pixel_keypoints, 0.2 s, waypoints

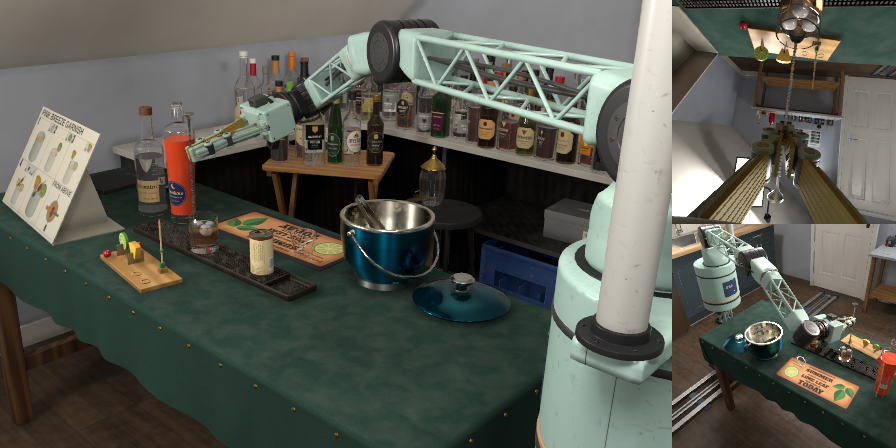R -321 -168 1734, -78 45 -44, 59 28 -75, 3. Base. Camera 1470, 1 -94 -35

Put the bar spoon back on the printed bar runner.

R404357499360386497363388500 B500500500
